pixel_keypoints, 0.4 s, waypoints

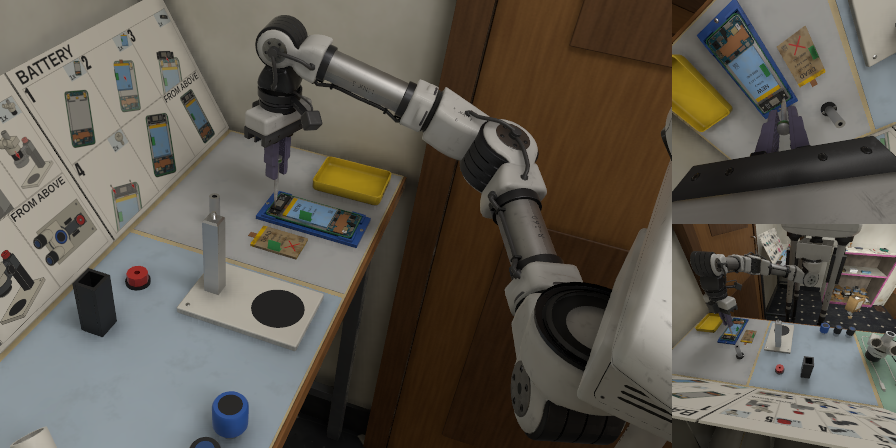R -100 -94 1111, -9 79 61, -61 44 -66, 14. Base. Camera 1577, 10 -79 -61

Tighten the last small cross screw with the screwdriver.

R443325503445417497434422508 B500500500
